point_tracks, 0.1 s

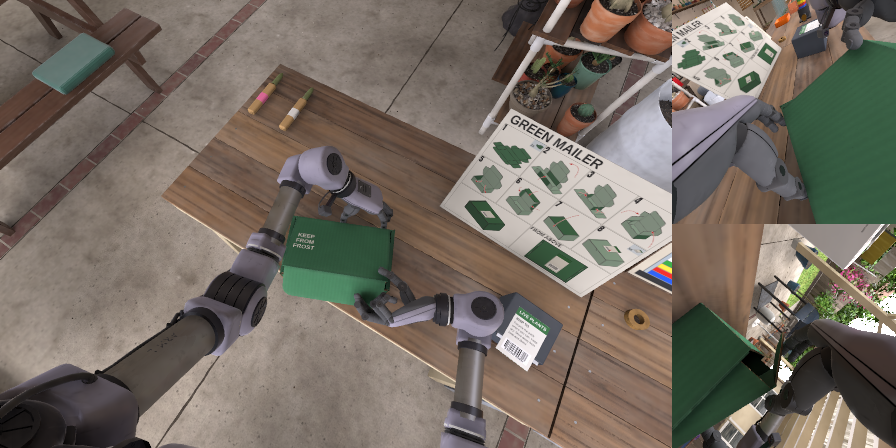R 79 136 682, -71 -62 34, -67 74 -2, 63, tips 15 9 124, 24 87 125, 5 86 125, -11 40 67, -27 37 59. L 71 -5 798, -2 49 87, -100 -7 1, 89, tips 15 5 124, 25 -98 125, 5 -99 126, -11 -40 66, -27 -38 59. Base. Camera 811, 0 -36 -93
0: (413.9, 324.2, 0.641)
1: (383.2, 270.4, 0.683)
2: (358.3, 298.5, 0.681)
3: (0.015, 0.009, 0.124)
4: (0.024, 0.087, 0.125)
5: (0.005, 0.086, 0.125)
6: (-0.011, 0.040, 0.067)
7: (-0.027, 0.037, 0.059)
10: (367.9, 194.6, 0.693)
11: (341.7, 219.5, 0.798)
12: (383.6, 222.3, 0.797)
13: (0.015, 0.005, 0.124)
14: (0.025, -0.098, 0.125)
15: (0.005, -0.099, 0.126)
16: (-0.011, -0.040, 0.066)
17: (-0.027, -0.038, 0.059)
base: (0.000, 0.000, 0.000)

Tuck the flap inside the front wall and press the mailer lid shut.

0: (410.7, 326.1, 0.653)
1: (382.4, 272.1, 0.687)
2: (357.8, 298.0, 0.696)
3: (0.015, 0.008, 0.124)
4: (0.024, 0.084, 0.125)
5: (0.005, 0.085, 0.125)
10: (367.9, 194.4, 0.693)
11: (341.6, 219.3, 0.798)
12: (383.7, 222.1, 0.797)
15: (0.005, -0.098, 0.126)
